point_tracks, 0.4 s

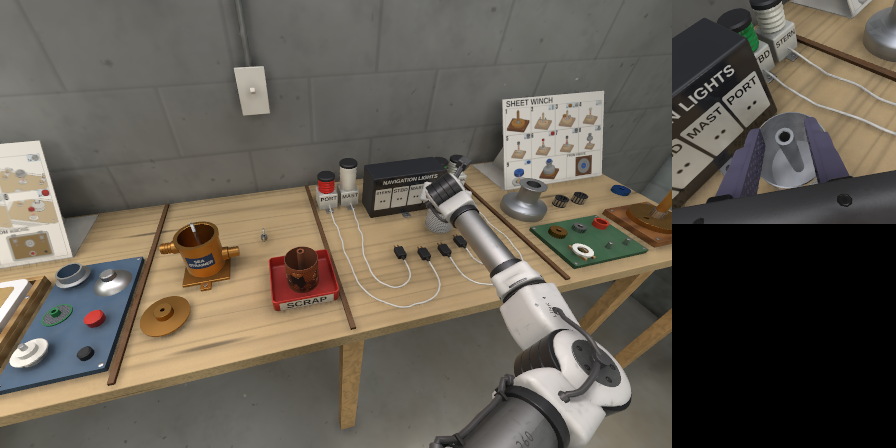R 302 -71 831, 34 -3 94, 91 27 -32, 38. Base. Head -18 39. Camera 575, 0 -77 -63
0: (444.3, 194.9, 0.718)
1: (433.5, 195.0, 0.841)
2: (455.0, 200.1, 0.822)
base: (0.000, 0.000, 0.000)
head: (-0.308, 0.685)

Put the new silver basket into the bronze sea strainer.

0: (443.8, 197.4, 0.725)
1: (433.2, 197.0, 0.847)
2: (454.5, 202.1, 0.828)
